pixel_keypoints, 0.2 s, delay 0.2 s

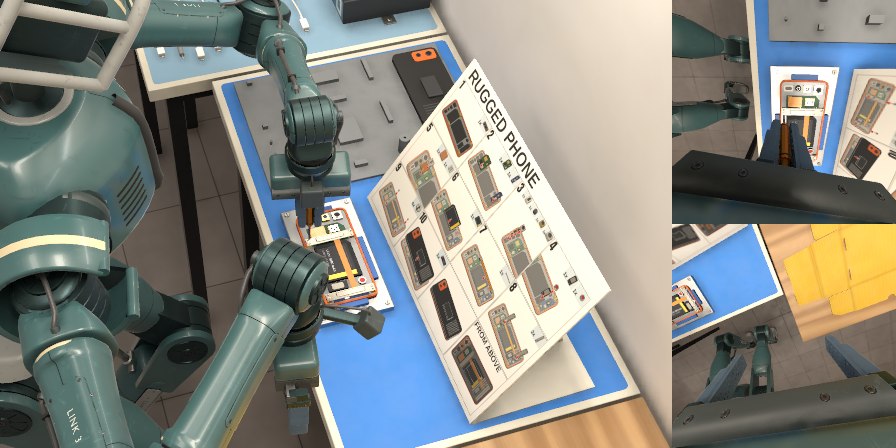R -51 177 1257, -2 61 79, 14 79 -60, 110. L -39 -10 1609, -2 61 79, 100 -6 7, 12. Base. Camera 1360, 2 -61 -79

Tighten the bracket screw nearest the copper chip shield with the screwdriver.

R454645500 L473413502480492502466492503
